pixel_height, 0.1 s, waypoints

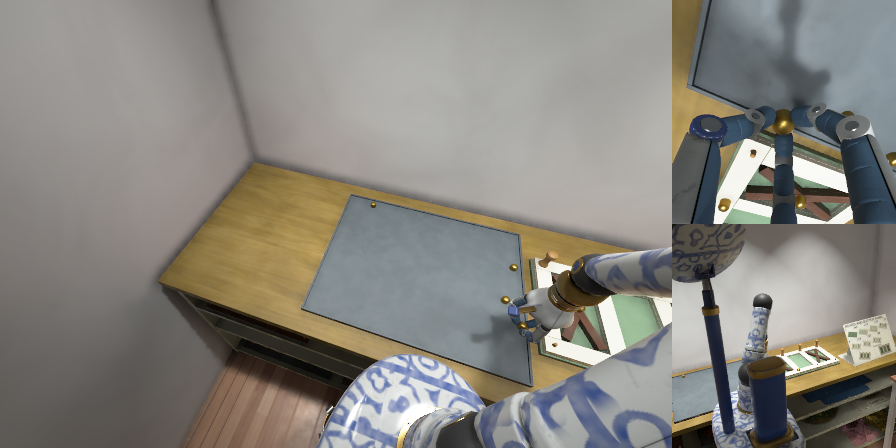R 461 694 245, -1 100 0, 37 0 93, 16, tips 0 -17 146, 14 7 146, -13 8 146. Base. Camera 776, 0 78 63, 100 0 0

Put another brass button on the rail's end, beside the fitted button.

R554334077500503499485t500507497i492495496m508494496 B500500500
